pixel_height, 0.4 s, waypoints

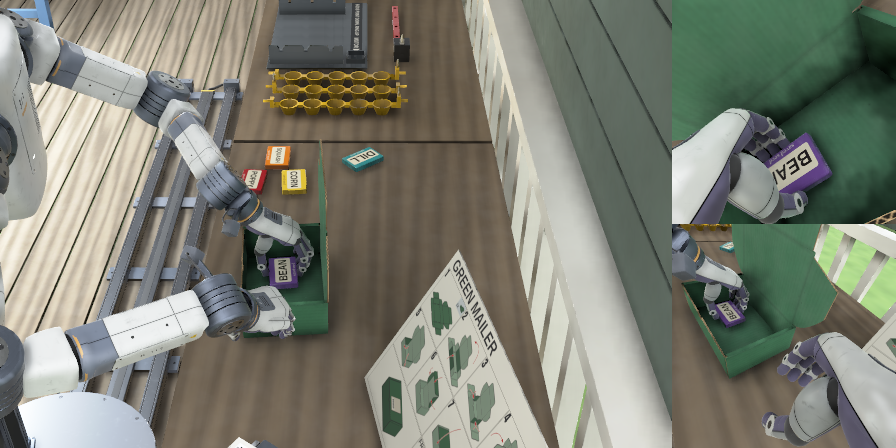R -154 1005 1083, -26 91 33, 78 0 63, 46, tips 15 16 124, 21 77 125, 4 77 125, -12 77 121, -28 80 109. L -120 1112 1361, 0 100 0, -100 0 -6, 51, tips 16 -13 124, 21 -79 125, 4 -79 125, -12 -79 122, -28 -75 109. Base. Camera 1135, -1 59 81, 100 1 0

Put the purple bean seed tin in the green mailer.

R250325129t500499500i500500500m500500500r500499500l500499500 L282268023500501500504t500504500i500497500m500497500r500496500l500496500 B500500500
